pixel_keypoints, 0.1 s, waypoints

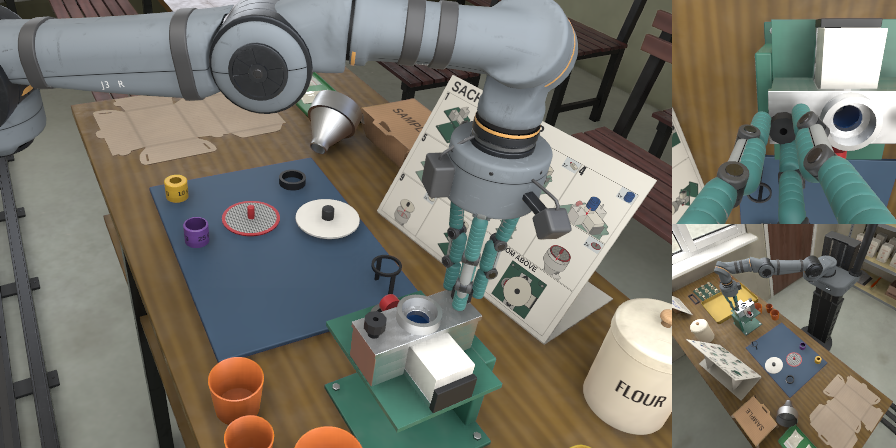R 151 76 728, -7 79 61, -34 55 -76, 23. Base. Camera 710, 7 -80 -60

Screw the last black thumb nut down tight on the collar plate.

R647470501628581495623606507 B500500500
